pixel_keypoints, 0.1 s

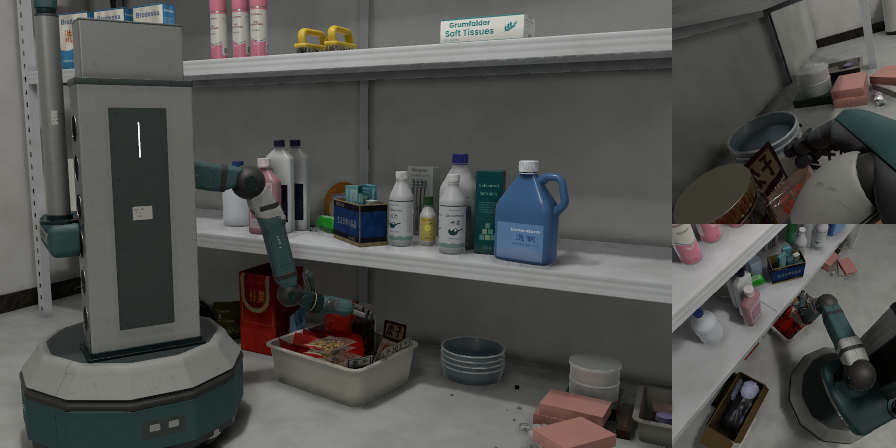R 53 281 2061, 42 38 82, 87 7 -48, 96, tips 15 -12 123, 21 106 124, 4 106 125. Camera 807, 0 -99 -15

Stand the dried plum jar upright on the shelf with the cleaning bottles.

R502617503501630503534636504i500500500
